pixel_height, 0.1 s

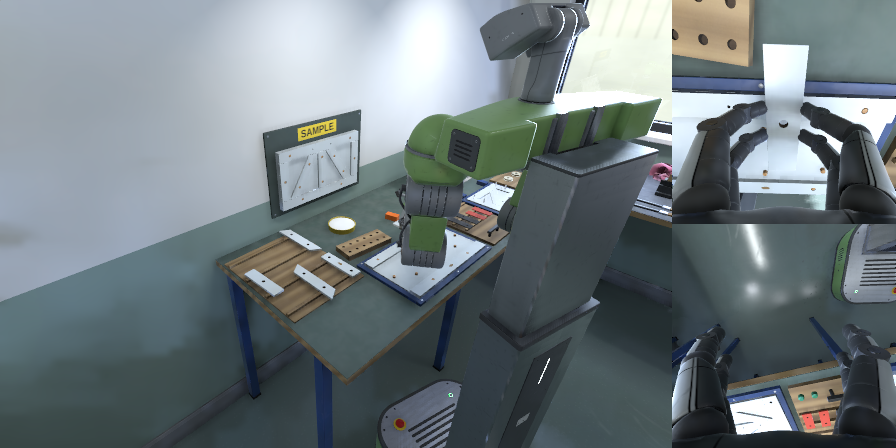R 877 680 1154, 0 100 0, -88 0 -47, 126, tips 18 -74 147, 18 74 147, -18 74 147, -18 -74 147. L 292 738 1206, -1 100 0, 72 1 69, 34, tips 18 24 146, 18 -26 146, -18 -26 146, -18 24 146. Base. Camera 809, 0 51 86, 100 0 0

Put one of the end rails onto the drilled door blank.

R576221129500500500500i500500500 L426226072501500499485t500483494i500526490m500527489r500474489 B500500500
